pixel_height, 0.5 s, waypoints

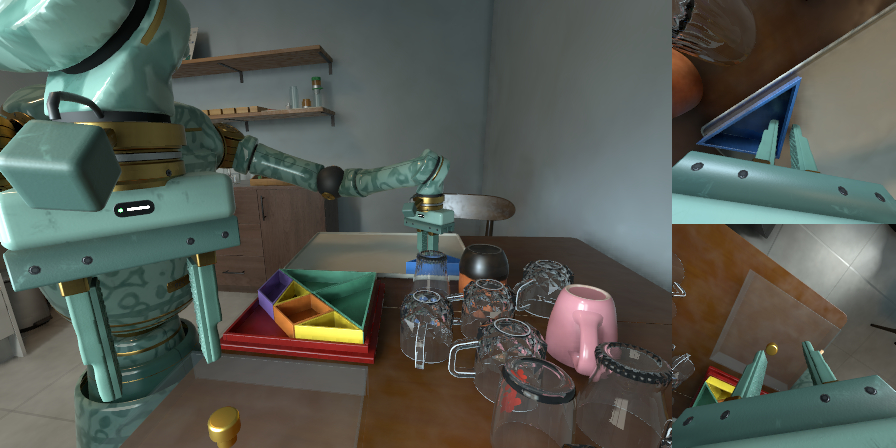R -125 137 191, 0 100 -1, -83 -1 -56, 50. L 206 278 729, 0 100 0, -55 0 83, 18. Base. Camera 310, -1 25 97, 100 5 0

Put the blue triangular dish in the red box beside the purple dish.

R161356173 L426256032500500500482 B500500500
